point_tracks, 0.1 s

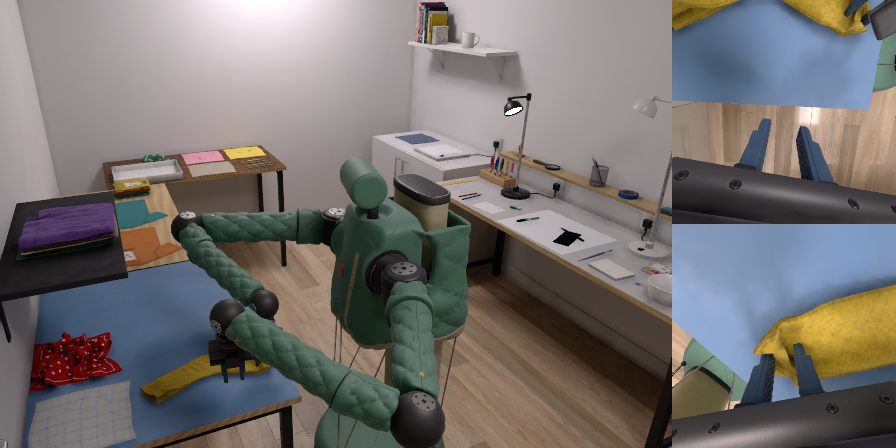R -225 428 1657, -6 91 40, -100 -7 1, 23. L -268 399 1407, -4 84 55, 97 -10 22, 31. Base. Camera 1065, 0 -92 -40
0: (262.6, 328.9, 1.609)
1: (269.2, 361.7, 1.657)
2: (255.3, 360.7, 1.657)
10: (229.7, 342.2, 1.342)
11: (242.7, 373.3, 1.413)
12: (223.1, 376.5, 1.401)
base: (0.000, 0.000, 0.000)

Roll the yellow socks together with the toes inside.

0: (262.9, 329.5, 1.611)
1: (269.2, 362.4, 1.658)
2: (255.8, 361.5, 1.658)
